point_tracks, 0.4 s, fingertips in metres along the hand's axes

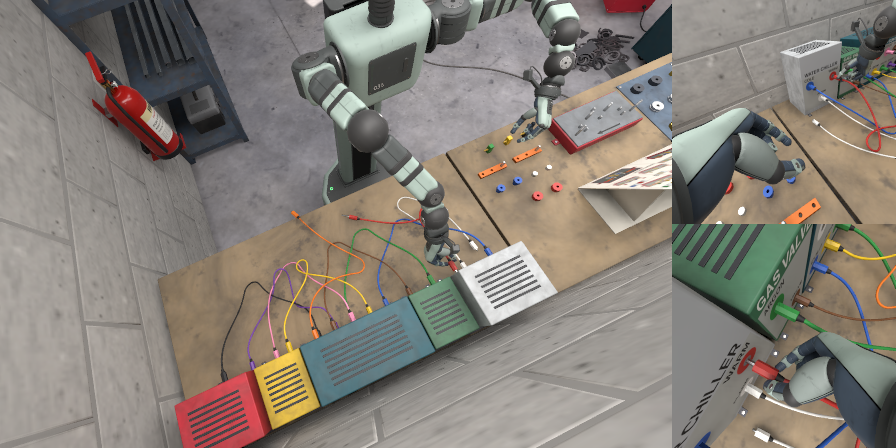R 340 112 948, 80 40 44, -60 55 59, 8, tips 14 25 104, 13 52 105, 5 38 52, -9 36 47. L 548 -268 954, -49 48 73, -33 -87 36, 12, tips 12 -22 104, 13 -57 105, 6 -36 62, -8 -34 55. Base. Camera 1092, -8 -35 -93
0: (420.9, 245.8, 0.895)
1: (452.0, 258.1, 0.940)
2: (444.5, 262.6, 0.956)
3 thumb: (0.014, 0.025, 0.104)
4 index: (0.013, 0.052, 0.105)
5 middle: (0.005, 0.038, 0.052)
6 ring: (-0.009, 0.036, 0.047)
10: (556.2, 104.1, 0.866)
11: (513.7, 130.1, 0.959)
12: (519.5, 138.3, 0.948)
13 thumb: (0.012, -0.022, 0.104)
14 index: (0.013, -0.057, 0.105)
15 middle: (0.006, -0.036, 0.062)
16 ring: (-0.008, -0.034, 0.055)
base: (0.000, 0.000, 0.000)

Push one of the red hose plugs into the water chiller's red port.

0: (418.8, 239.4, 0.906)
1: (451.2, 254.4, 0.942)
2: (442.6, 259.6, 0.960)
3 thumb: (0.013, 0.023, 0.104)
4 index: (0.013, 0.056, 0.105)
5 middle: (0.005, 0.038, 0.056)
6 ring: (-0.008, 0.034, 0.052)
10: (556.2, 103.8, 0.866)
11: (513.7, 129.8, 0.959)
12: (519.5, 138.1, 0.948)
15 middle: (0.006, -0.037, 0.062)
